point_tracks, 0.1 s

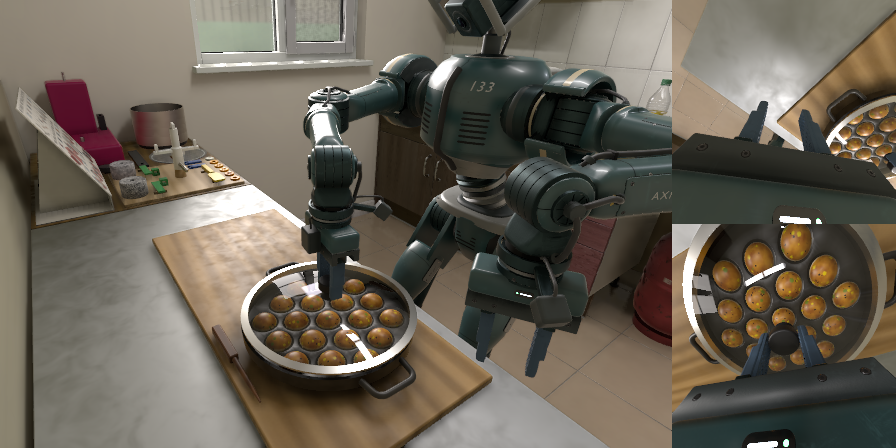R -10 103 675, -2 89 45, 43 41 -81, 38. L 204 158 475, 0 90 44, -90 -19 39, 44. Base. Camera 508, 2 -89 -45
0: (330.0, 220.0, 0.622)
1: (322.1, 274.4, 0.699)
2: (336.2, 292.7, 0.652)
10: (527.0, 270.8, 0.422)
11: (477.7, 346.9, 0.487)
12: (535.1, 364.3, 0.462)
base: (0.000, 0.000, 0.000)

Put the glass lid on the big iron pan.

0: (330.0, 221.7, 0.623)
1: (323.3, 277.4, 0.696)
2: (334.8, 292.4, 0.657)
10: (527.4, 270.5, 0.422)
11: (478.1, 346.7, 0.487)
12: (535.5, 364.0, 0.462)
